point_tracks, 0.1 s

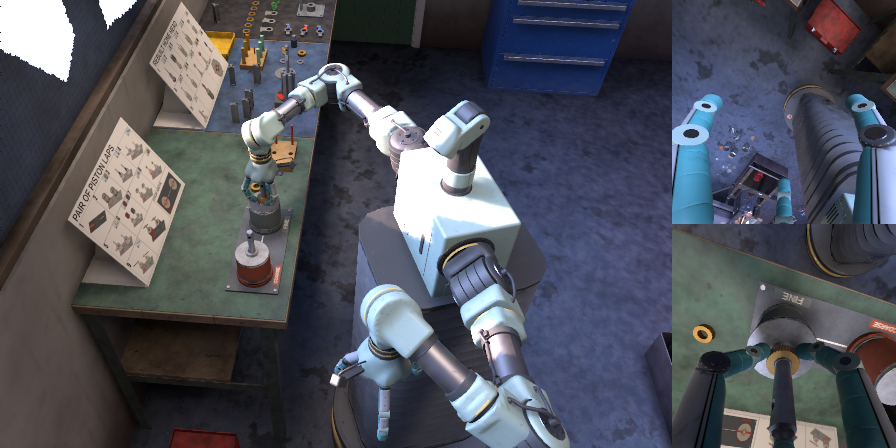R -213 -81 1798, -3 69 73, -31 68 -66, 35, tips 0 -26 147, 21 12 147, -23 13 147. L 79 298 1096, -2 68 73, -87 -37 32, 142, tips 0 82 147, 71 -41 147, -71 -41 147. Base. Camera 1390, 2 -68 -73
0: (260.6, 165.0, 1.711)
1: (266.5, 189.6, 1.817)
2: (259.3, 201.9, 1.780)
3: (0.000, -0.026, 0.147)
4: (0.021, 0.012, 0.147)
5: (-0.023, 0.013, 0.147)
10: (384.0, 353.9, 1.008)
11: (339.5, 368.4, 1.122)
12: (420.0, 409.9, 1.069)
13: (0.000, 0.082, 0.147)
14: (0.071, -0.041, 0.147)
15: (-0.071, -0.041, 0.147)
base: (0.000, 0.000, 0.000)

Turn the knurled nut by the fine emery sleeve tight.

0: (260.7, 165.0, 1.712)
1: (267.4, 192.6, 1.809)
2: (258.3, 198.9, 1.789)
3: (0.000, -0.014, 0.143)
4: (0.010, 0.006, 0.142)
5: (-0.010, 0.006, 0.142)
10: (383.8, 353.8, 1.008)
11: (339.4, 368.4, 1.122)
12: (419.8, 409.8, 1.069)
